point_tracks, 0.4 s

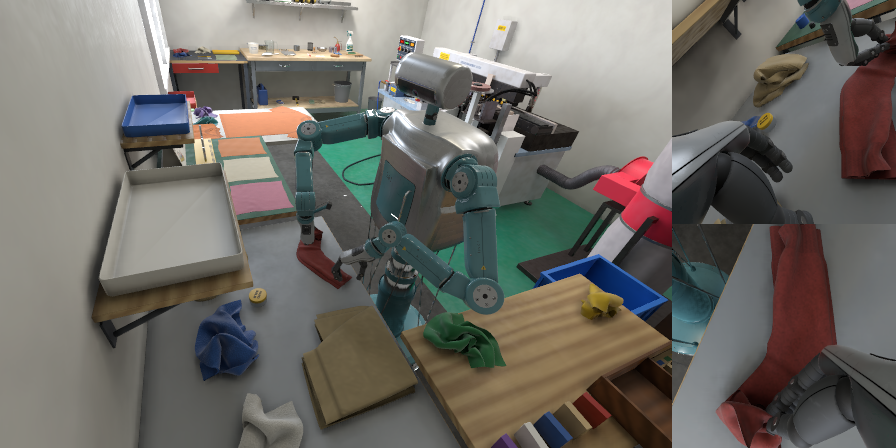R -106 48 1293, -4 12 99, -7 99 -12, 0, tips 13 38 124, 21 47 125, 6 50 126. L 44 169 1035, -7 80 59, 100 7 3, 45, tips 15 -17 124, 21 -77 126, 4 -77 125. Base. Camera 860, 7 -80 -59
0: (307.4, 232.3, 1.173)
1: (309.1, 232.4, 1.294)
2: (308.7, 237.4, 1.291)
3: (0.013, 0.038, 0.124)
4: (0.021, 0.047, 0.125)
5: (0.006, 0.050, 0.126)
10: (352.4, 247.0, 0.964)
11: (358.5, 275.7, 1.036)
12: (338.5, 274.4, 1.034)
13: (0.015, -0.017, 0.124)
14: (0.021, -0.077, 0.126)
15: (0.004, -0.077, 0.125)
base: (0.000, 0.000, 0.000)

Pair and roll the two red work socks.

0: (307.4, 235.2, 1.173)
1: (309.1, 234.5, 1.294)
2: (308.7, 239.4, 1.292)
3: (0.019, 0.071, 0.108)
4: (0.018, 0.026, 0.113)
5: (0.005, 0.038, 0.119)
13: (0.015, -0.016, 0.125)
